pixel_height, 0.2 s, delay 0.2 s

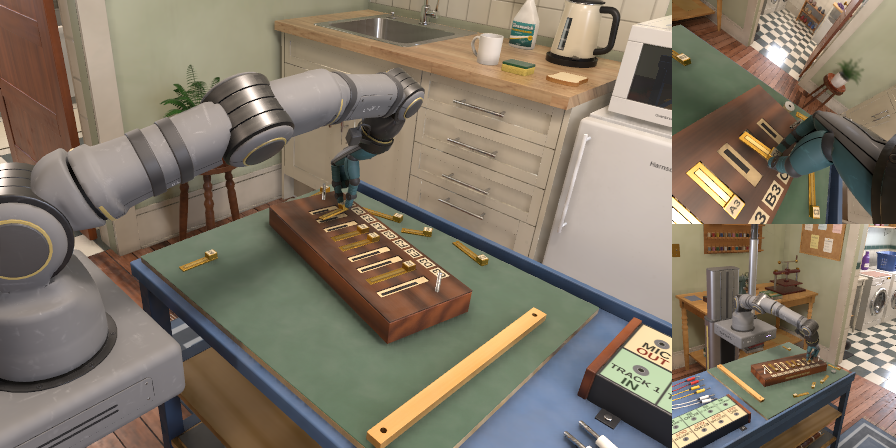R 37 457 891, 0 97 -26, -57 21 79, 3, tips 13 29 105, 13 51 106, 5 37 55. Base. Camera 540, 2 49 87, 100 -5 0

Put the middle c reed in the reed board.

R344203075499504503497t500509497i501491497m500500500 B500500500
